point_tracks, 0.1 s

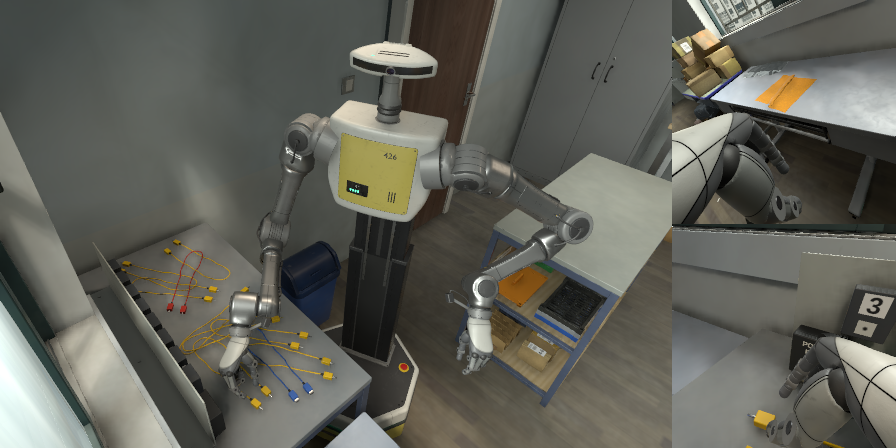R -246 463 1165, 36 88 30, -60 46 -65, 17, tips 15 27 134, 16 74 135, 7 47 80, -11 44 71. L 366 403 1193, -22 79 57, -13 -60 79, 17, tips 15 -27 134, 16 -74 136, 7 -47 80, -11 -43 72. Base. Camera 1146, 4 -79 -61
0: (229.5, 353.4, 1.129)
1: (252.8, 382.3, 1.177)
2: (243.1, 391.9, 1.152)
3: (0.015, 0.027, 0.134)
4: (0.016, 0.074, 0.135)
5: (0.007, 0.047, 0.080)
6: (-0.011, 0.044, 0.071)
10: (479.0, 336.1, 1.124)
11: (459.3, 356.9, 1.207)
12: (464.1, 368.1, 1.178)
13: (0.015, -0.027, 0.134)
14: (0.016, -0.074, 0.136)
15: (0.007, -0.047, 0.080)
16: (-0.011, -0.043, 0.072)
base: (0.000, 0.000, 0.000)

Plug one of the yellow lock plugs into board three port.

0: (230.1, 355.3, 1.134)
1: (253.3, 384.1, 1.181)
2: (243.4, 393.6, 1.157)
6: (-0.011, 0.043, 0.071)
10: (478.9, 336.0, 1.125)
11: (459.3, 356.9, 1.207)
12: (464.1, 368.0, 1.178)
14: (0.017, -0.075, 0.136)
15: (0.006, -0.047, 0.080)
16: (-0.011, -0.043, 0.071)
